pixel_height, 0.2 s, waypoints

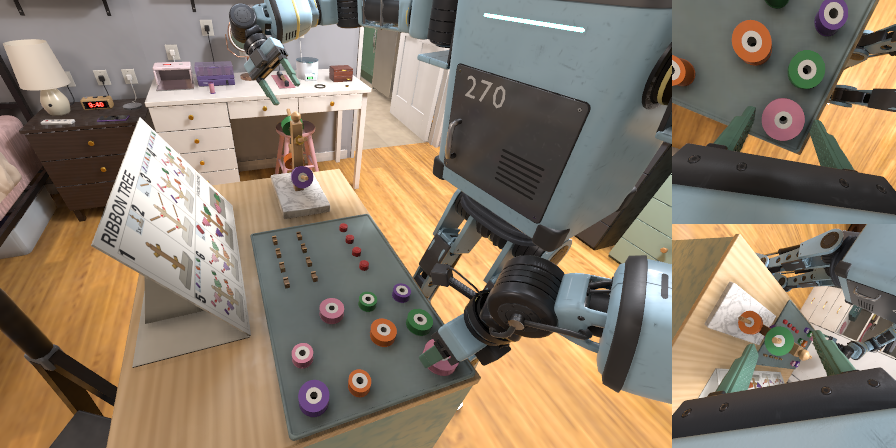R -129 269 910, 55 68 -49, 74 -67 -9, 72. L 199 486 288, -15 96 24, 86 1 51, 72. Base. Camera 530, 2 62 78, 100 -4 0

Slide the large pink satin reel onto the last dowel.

R284091260501501500500 L442352027501500500500 B499500500
